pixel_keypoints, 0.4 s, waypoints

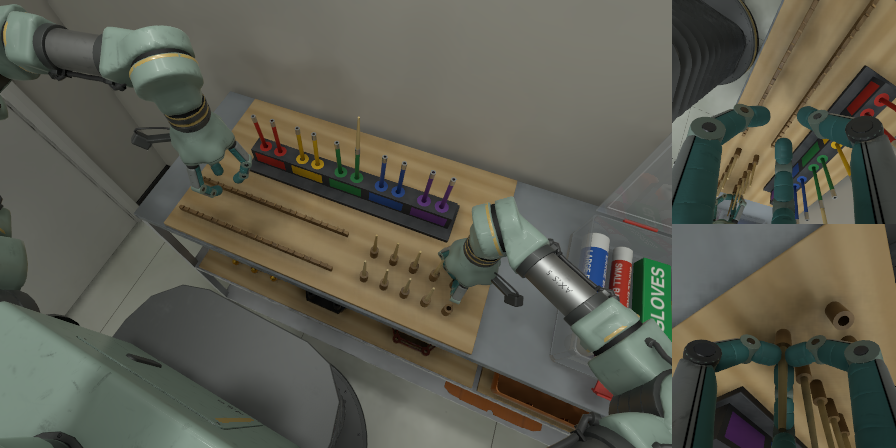R 247 115 740, 4 46 88, -99 10 -1, 5, tips 0 -12 132, 9 5 131, -9 5 131. L -202 -83 654, 4 46 88, -58 -71 40, 30, tips 0 23 146, 20 -12 147, -20 -12 147. Base. Camera 1565, -4 -46 -89

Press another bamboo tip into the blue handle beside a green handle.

R637550505624583504615585504t500504498i495497496m505496496 L363361500380414502395445499i500500500m500501500 B500500500
